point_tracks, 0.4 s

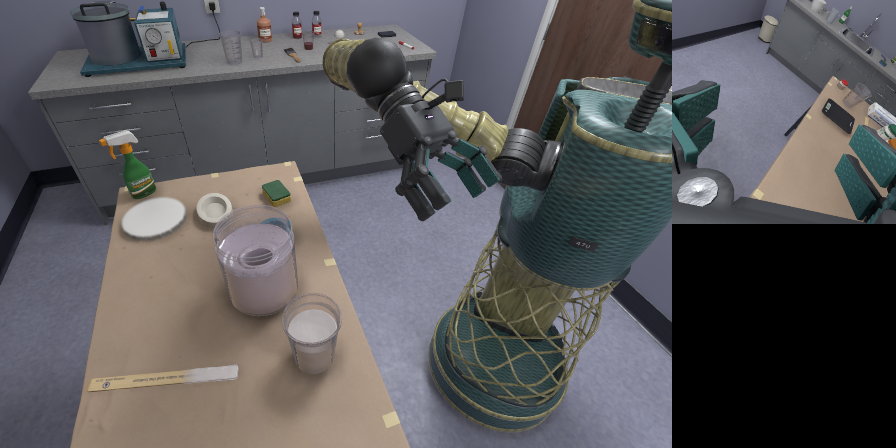R 172 -33 511, 49 84 -22, -75 29 -59, 112. Camera 787, 1 -74 -67
0: (414.9, 128.1, 0.537)
1: (487.9, 187.1, 0.550)
2: (433.2, 211.6, 0.473)

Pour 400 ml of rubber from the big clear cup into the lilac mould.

0: (425.6, 176.5, 0.534)
1: (501.7, 235.3, 0.538)
2: (442.0, 266.4, 0.466)
